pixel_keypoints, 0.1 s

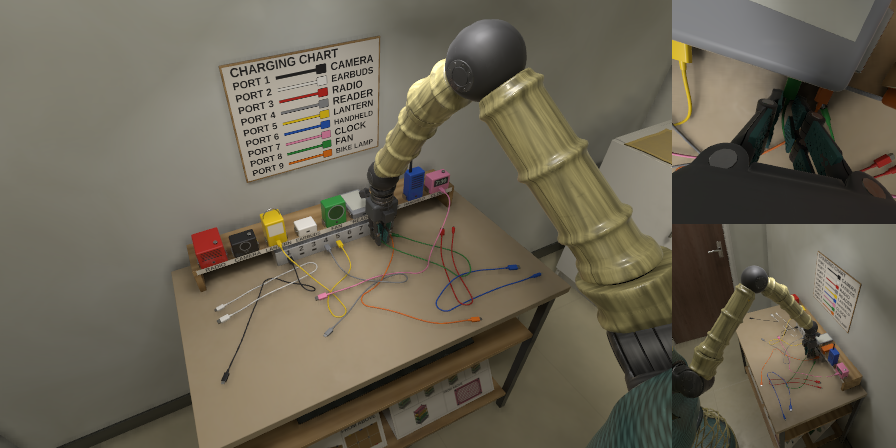R 135 35 1213, 3 73 68, 91 -30 28, 15. Base. Camera 852, -5 -76 -64

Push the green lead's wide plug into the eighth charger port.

R544470504538515507544513503 B500500500
